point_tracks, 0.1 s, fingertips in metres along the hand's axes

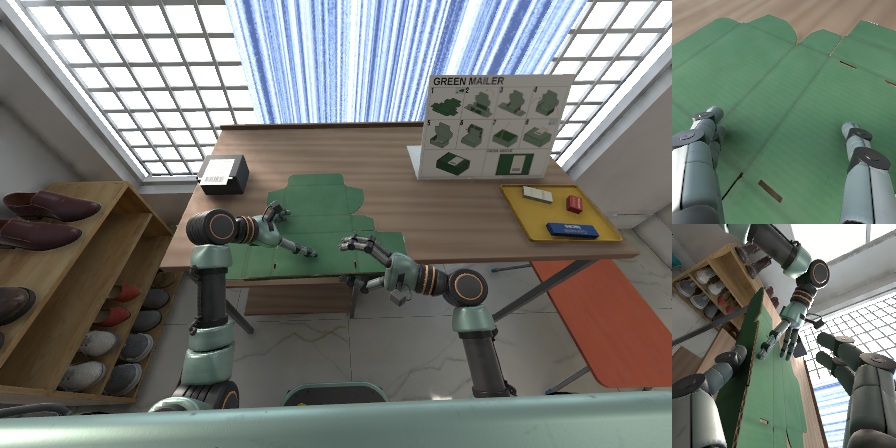R 23 81 536, -95 -19 24, 4 -86 -52, 77, tips 0 -50 145, 12 44 147, -12 44 147. L -104 25 668, 57 7 82, 58 67 -47, 126, tips 0 75 146, 12 -74 147, -12 -75 147. Base. Head -2 52. Camera 1341, 0 -62 -79
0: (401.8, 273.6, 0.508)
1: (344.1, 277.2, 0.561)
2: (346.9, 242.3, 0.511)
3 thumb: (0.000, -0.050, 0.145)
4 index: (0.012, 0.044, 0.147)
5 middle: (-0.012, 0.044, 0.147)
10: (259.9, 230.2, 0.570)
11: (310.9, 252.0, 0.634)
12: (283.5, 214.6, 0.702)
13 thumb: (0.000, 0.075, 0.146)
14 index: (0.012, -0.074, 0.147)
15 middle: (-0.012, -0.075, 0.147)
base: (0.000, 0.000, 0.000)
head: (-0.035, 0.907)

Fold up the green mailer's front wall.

0: (398.6, 259.2, 0.518)
1: (342.9, 263.2, 0.569)
2: (343.6, 233.5, 0.528)
3 thumb: (0.000, -0.040, 0.146)
10: (261.1, 232.4, 0.579)
11: (310.9, 254.5, 0.643)
12: (284.0, 217.2, 0.711)
15 middle: (-0.012, -0.074, 0.147)
head: (-0.035, 0.909)
